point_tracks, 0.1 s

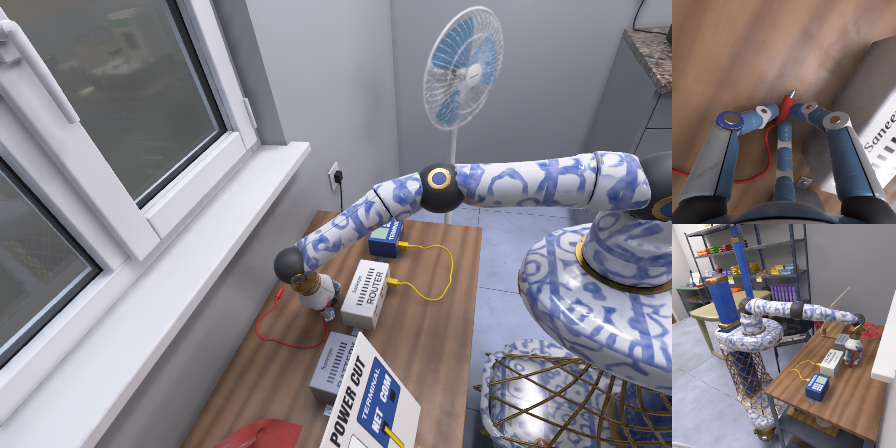R -19 210 922, 28 50 82, 93 8 -36, 14, tips 0 -16 147, 13 8 147, -12 8 146. Base. Camera 771, -16 -74 -65
0: (312.5, 287.5, 0.823)
1: (321.7, 302.8, 0.928)
2: (333.9, 304.9, 0.915)
3: (0.000, -0.016, 0.147)
4: (0.013, 0.008, 0.147)
5: (-0.012, 0.008, 0.146)
base: (0.000, 0.000, 0.000)

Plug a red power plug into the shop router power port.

0: (313.0, 288.7, 0.827)
1: (324.7, 304.1, 0.929)
2: (331.8, 305.3, 0.922)
3: (0.000, 0.001, 0.139)
4: (-0.002, -0.002, 0.136)
5: (0.001, -0.001, 0.137)
